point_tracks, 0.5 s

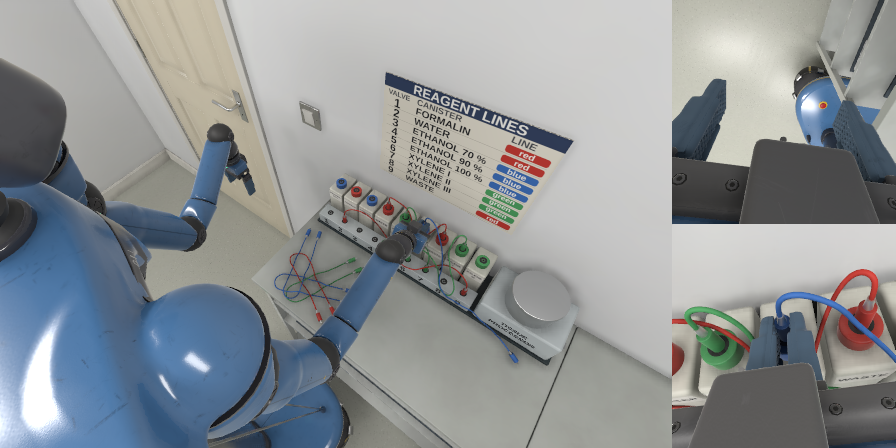R 269 7 1057, 57 -31 76, 78 48 -39, 12. L -339 -142 1227, 6 57 82, 78 48 -39, 94. Base. Camera 1065, -6 -57 -82
0: (405.8, 238.7, 0.967)
1: (417.5, 222.7, 1.064)
2: (426.5, 227.7, 1.051)
10: (230.2, 159.3, 1.129)
11: (251.4, 190.5, 1.204)
12: (230.1, 176.6, 1.249)
base: (0.000, 0.000, 0.000)

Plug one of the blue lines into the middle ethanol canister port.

0: (405.7, 238.6, 0.965)
1: (419.3, 223.1, 1.058)
2: (425.0, 226.2, 1.051)
10: (229.8, 159.4, 1.128)
11: (251.1, 190.6, 1.204)
12: (229.8, 176.7, 1.249)
